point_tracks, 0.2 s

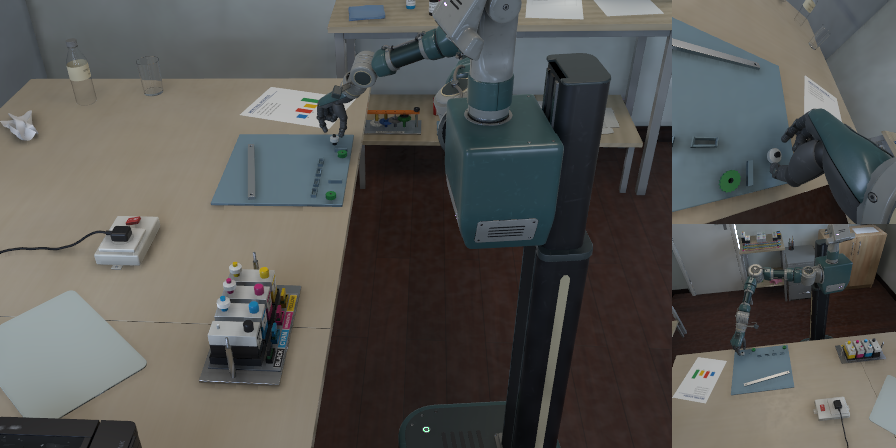R -8 -256 2060, 5 82 57, -81 -30 50, 22, tips 15 21 125, 15 73 126, 6 43 74, -10 40 66, -21 39 60. Base. Camera 1768, -5 -82 -57
0: (329.5, 88.9, 1.991)
1: (338.3, 131.1, 2.050)
2: (325.8, 127.4, 2.071)
3: (0.015, 0.021, 0.125)
4: (0.015, 0.073, 0.126)
5: (0.006, 0.043, 0.074)
6: (-0.010, 0.040, 0.066)
7: (-0.021, 0.039, 0.060)
base: (0.000, 0.000, 0.000)

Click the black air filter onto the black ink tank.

0: (329.8, 89.5, 1.992)
1: (338.6, 131.7, 2.050)
2: (326.0, 127.9, 2.072)
3: (0.014, 0.020, 0.125)
4: (0.014, 0.073, 0.126)
6: (-0.010, 0.041, 0.066)
7: (-0.021, 0.039, 0.059)
